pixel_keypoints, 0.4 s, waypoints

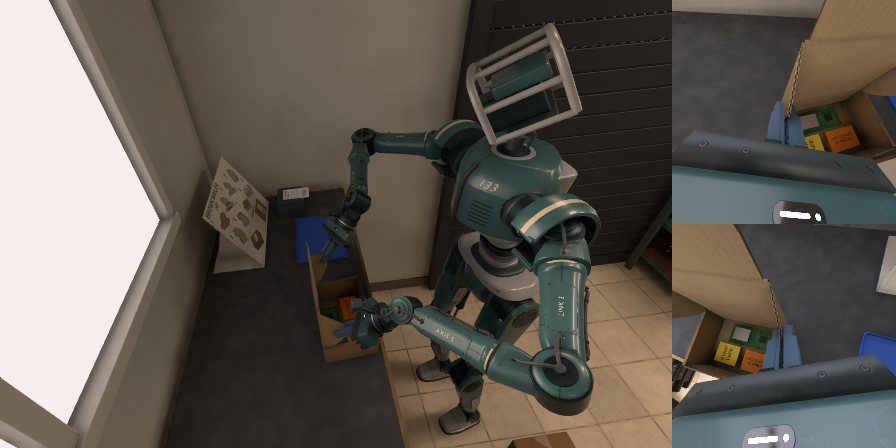R -41 107 1070, -52 84 18, -58 -50 65, 2. L 7 278 887, -72 41 56, 23 -62 75, 2. Base. Camera 944, -6 -77 -64

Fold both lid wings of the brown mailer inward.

R525527487495562499494557495 L546621582507648526508655533 B500500500
